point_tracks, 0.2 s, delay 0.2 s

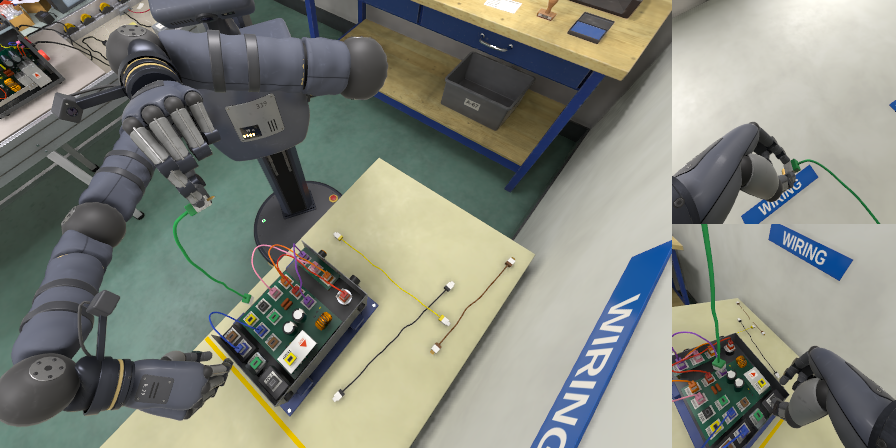R -204 231 522, 16 18 97, 95 22 -20, 11, tips 15 29 124, 16 66 125, 7 43 74, -10 41 66, -22 39 59. L -146 -30 325, 48 86 17, -23 -6 97, 4, tips 14 -32 124, 16 -59 125, 7 -45 63, -10 -43 56, -22 -42 51. Base. Camera 862, -8 -43 -90
0: (165.2, 382.1, 0.405)
1: (206.5, 356.6, 0.525)
2: (222.5, 362.2, 0.519)
3: (0.015, 0.029, 0.124)
4: (0.016, 0.066, 0.125)
5: (0.007, 0.043, 0.074)
6: (-0.010, 0.041, 0.066)
7: (-0.022, 0.039, 0.059)
10: (128.7, 88.0, 0.305)
11: (198.5, 194.5, 0.337)
12: (193.7, 193.8, 0.314)
13: (0.014, -0.032, 0.124)
14: (0.016, -0.059, 0.125)
15: (0.007, -0.045, 0.063)
16: (-0.010, -0.043, 0.056)
17: (-0.022, -0.042, 0.051)
base: (0.000, 0.000, 0.000)

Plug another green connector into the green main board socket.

0: (182.7, 340.0, 0.428)
1: (219.8, 324.7, 0.548)
2: (235.2, 329.1, 0.541)
3: (0.016, 0.029, 0.124)
4: (0.015, 0.066, 0.125)
7: (-0.021, 0.039, 0.059)
10: (128.3, 87.3, 0.305)
11: (197.9, 193.9, 0.335)
12: (193.9, 193.3, 0.315)
13: (0.017, -0.042, 0.121)
14: (0.017, -0.048, 0.121)
17: (-0.021, -0.041, 0.051)
